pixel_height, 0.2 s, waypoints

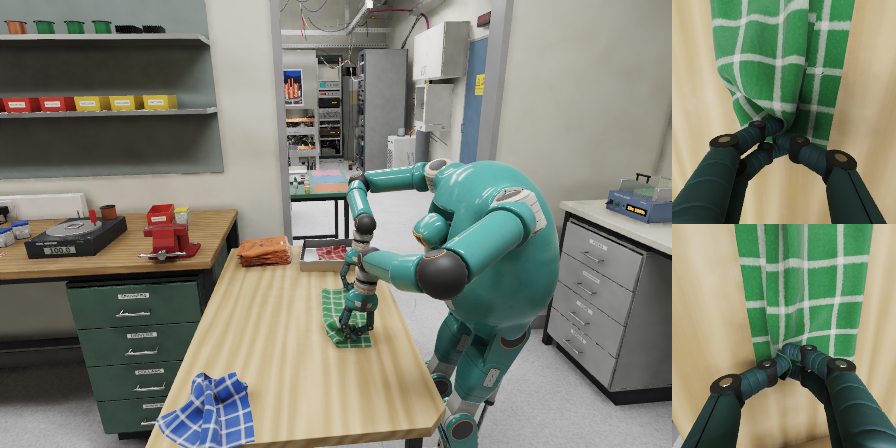R 44 641 1207, -20 98 -1, -98 -20 -5, 0, tips 0 -2 141, 12 6 145, -12 6 144. L 38 642 919, -21 98 0, 98 21 4, 0, tips 0 0 140, 12 -8 145, -12 1 142. Base. Camera 668, -1 32 95, 100 2 0

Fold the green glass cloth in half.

R351286025500500499500t500490504i500505501m500506502 L354335024500500500503t500513505i500495501m500486505 B501500500
